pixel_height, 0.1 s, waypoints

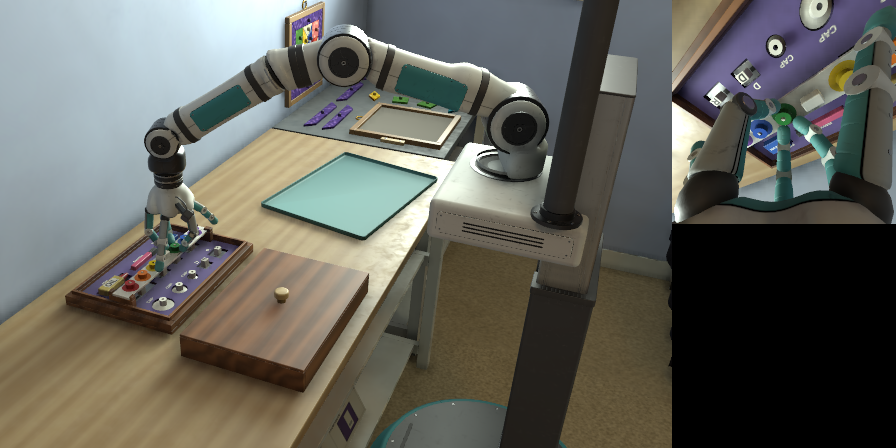R -327 800 1362, 0 100 2, -92 0 38, 25, tips 0 -21 147, 108 -35 134, 12 16 146, -13 17 147, -109 -36 132. Base. Camera 866, 2 48 88, 100 -4 0

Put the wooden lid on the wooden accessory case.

R173242068500500500501t500500499i503499497m500500500r500499499l497499498 B500500500
